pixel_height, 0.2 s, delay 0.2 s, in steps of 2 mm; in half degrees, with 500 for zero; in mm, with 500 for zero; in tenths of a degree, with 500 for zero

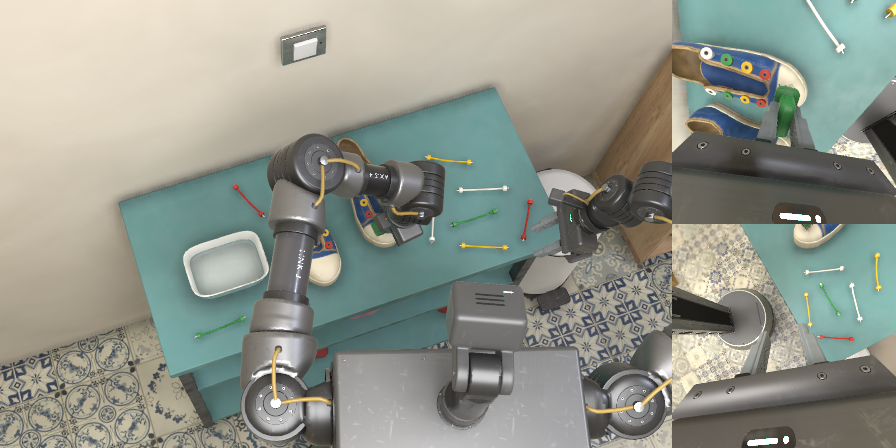R 434 1669 668, -50 87 -1, -2 0 100, 40. L 156 1778 746, -13 97 22, 44 26 -86, 17. Base. Camera 2674, 3 92 38, 100 -3 0

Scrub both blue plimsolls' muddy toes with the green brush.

R539239502 L393219442500500500483 B500500500
